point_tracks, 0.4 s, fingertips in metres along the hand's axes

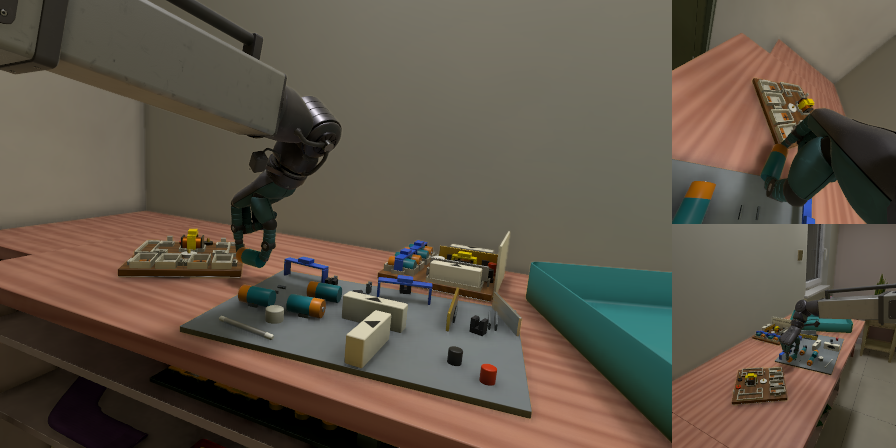R -142 42 708, -6 98 16, -77 -15 62, 23, tips 15 15 122, 15 75 123, 7 31 74, -8 28 68, -17 30 59. Base. Camera 244, 6 -98 -18
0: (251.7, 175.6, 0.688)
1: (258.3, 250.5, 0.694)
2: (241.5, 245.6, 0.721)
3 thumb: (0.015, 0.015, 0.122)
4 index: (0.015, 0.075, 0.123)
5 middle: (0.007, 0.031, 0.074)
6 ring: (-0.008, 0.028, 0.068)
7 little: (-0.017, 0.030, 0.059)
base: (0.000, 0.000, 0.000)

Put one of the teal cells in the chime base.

0: (207.3, 171.4, 0.737)
1: (206.6, 241.0, 0.744)
2: (206.4, 237.5, 0.771)
3 thumb: (0.017, 0.032, 0.119)
4 index: (0.017, 0.059, 0.121)
5 middle: (0.007, 0.032, 0.071)
6 ring: (-0.008, 0.028, 0.063)
7 little: (-0.017, 0.031, 0.058)
